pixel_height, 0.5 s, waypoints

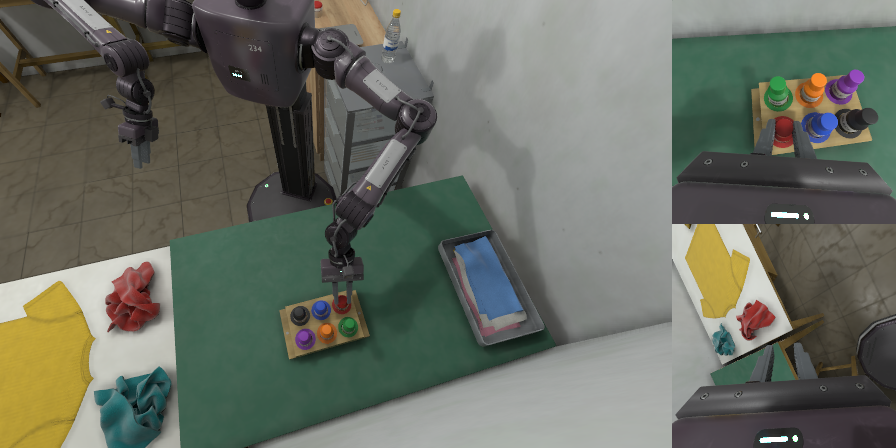R -541 789 610, -22 87 -45, 13 48 87, 28. L 49 913 243, 5 80 -60, -100 1 -7, 24. Base. Camera 996, 3 89 46, 100 -3 0

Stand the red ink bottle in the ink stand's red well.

R141160207 L342298085500500500518 B500500500
